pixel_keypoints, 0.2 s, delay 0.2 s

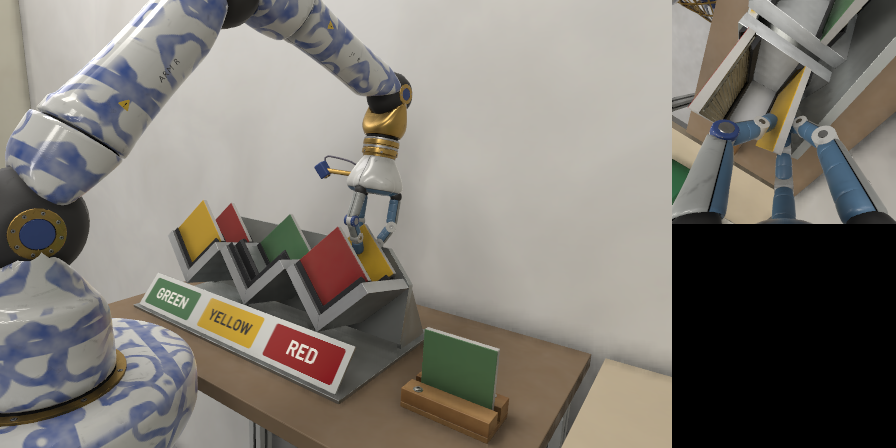R 47 37 805, -16 99 5, 59 5 81, 2, tips 0 -17 145, 5 2 147, -5 2 146. Base. Camera 381, 2 -97 -22

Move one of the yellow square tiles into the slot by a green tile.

R536354500514458479534464520t500531479i462478458m535480462 B500500500
